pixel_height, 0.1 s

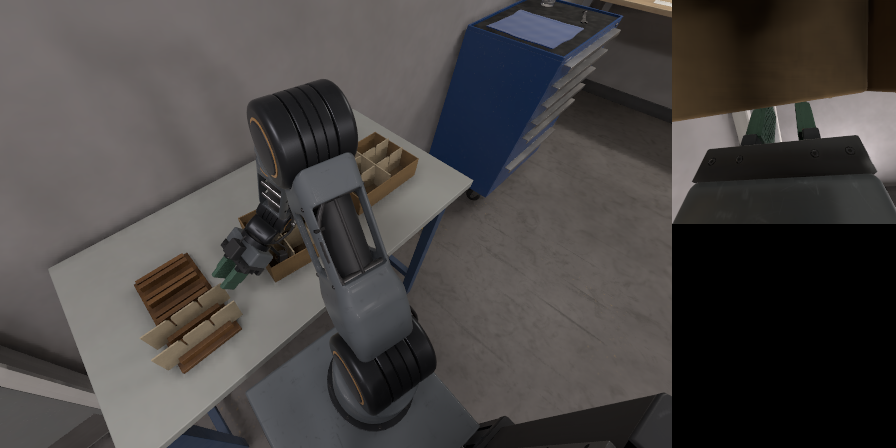R -241 604 319, -63 54 -56, 67 0 -74, 26. Base. Camera 698, 0 79 61, 100 0 0

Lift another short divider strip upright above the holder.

R224279091 B500500500
